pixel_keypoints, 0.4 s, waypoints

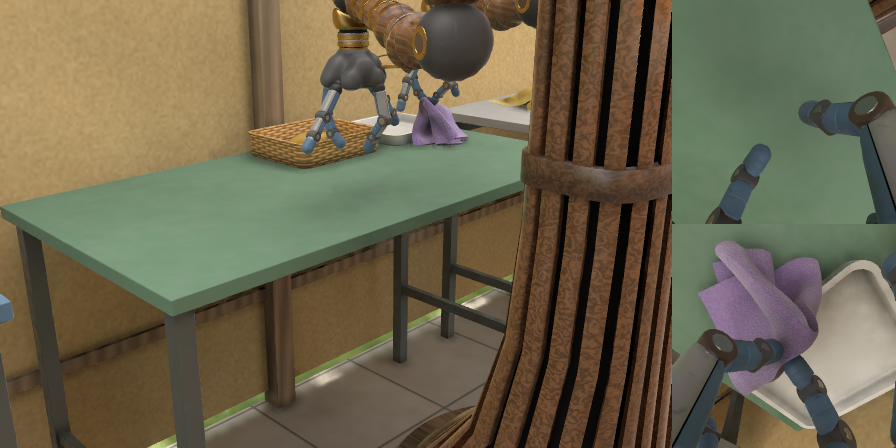R 242 -327 2010, -4 93 37, -73 -28 62, 3, tips 0 -14 176, 115 0 177, 5 8 173, -126 0 173. L 36 -161 1500, 2 95 32, 80 18 -57, 45, tips 0 32 179, 146 0 157, 0 -32 179, -146 0 158. Base. Camera 459, -2 -95 -33

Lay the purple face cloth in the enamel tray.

R566259538566326539562324536t500514490i501500500m495482487r497500498 L517284500t500500500i500500500m500500501r500500500 B500500500
